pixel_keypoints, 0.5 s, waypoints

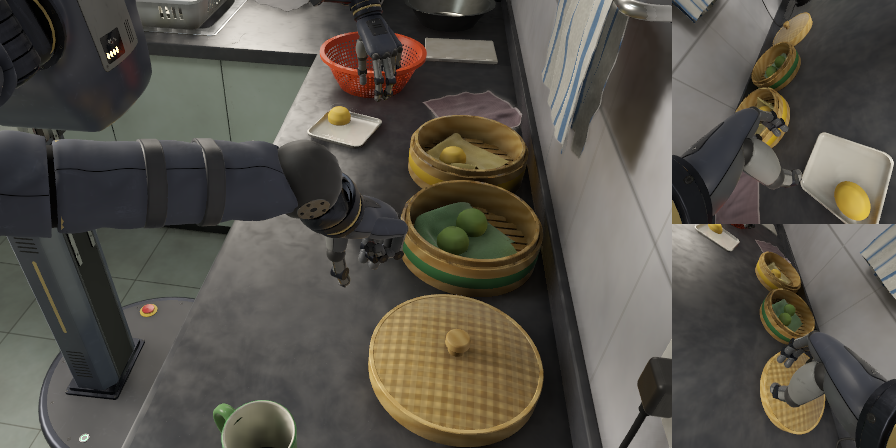R 27 54 722, -1 77 63, 67 -47 58, 33, tips 15 23 124, 24 70 125, 7 71 125, -10 40 66, -21 39 60. L 77 -288 1195, 0 78 63, -43 -57 70, 64, tips 15 -7 124, 24 -86 126, 6 -87 125, -10 -41 66, -22 -39 60. Base. Camera 648, 0 -78 -63

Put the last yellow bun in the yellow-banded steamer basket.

R523448500505580498534546502t500500500i500500500m500500500l500500500 L503223565497289560510313561t500500500i500500500m500500500r500500500l500500500 B500500500
